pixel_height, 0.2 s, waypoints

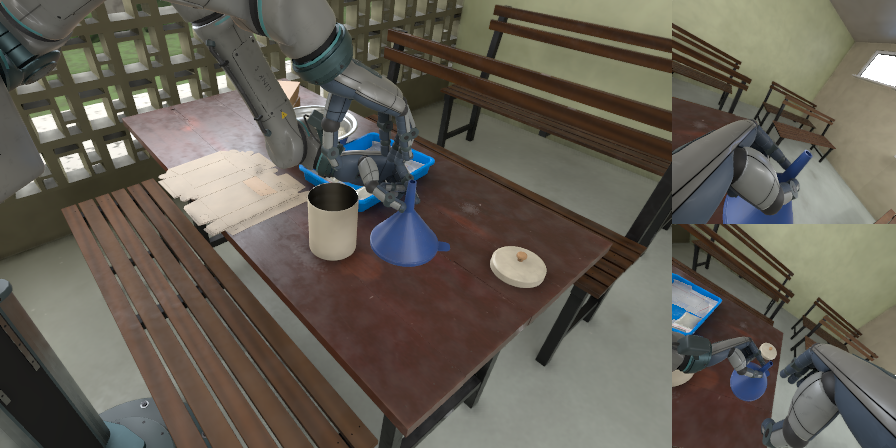R 39 262 474, 0 100 -1, 92 0 39, 59, tips 15 11 122, 21 84 123, 4 85 123, -12 86 119, -28 86 105. L 119 379 537, 52 33 -79, -83 0 -56, 1, tips 15 -30 122, 16 -58 121, 7 -33 72, -8 -29 66, -17 -30 59. Camera 624, 1 62 78, 100 -1 0

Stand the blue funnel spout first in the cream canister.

R370152352500497499502t500500500i500503499m500500500r500500500l500500500 L389198255499518500499t501492498i501507498m500500500r500501499l501500501
